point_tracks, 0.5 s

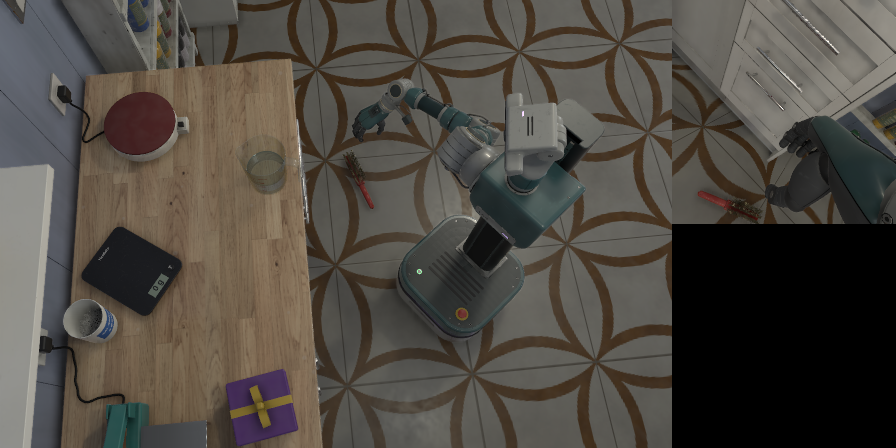R 121 -319 2090, -1 41 91, -93 33 -16, 54, tips 15 12 124, 21 81 126, 4 81 125, -12 81 122, -28 84 109. Camera 2388, -1 -35 -94
0: (371.2, 114.7, 1.980)
1: (378.4, 131.0, 2.096)
2: (359.3, 137.2, 2.084)
3: (0.015, 0.012, 0.124)
4: (0.021, 0.081, 0.126)
5: (0.004, 0.081, 0.125)
6: (-0.012, 0.081, 0.122)
7: (-0.028, 0.084, 0.109)

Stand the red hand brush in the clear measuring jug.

0: (370.6, 122.2, 2.026)
1: (377.7, 137.7, 2.141)
2: (359.0, 143.8, 2.129)
5: (0.004, 0.082, 0.125)
6: (-0.012, 0.082, 0.122)
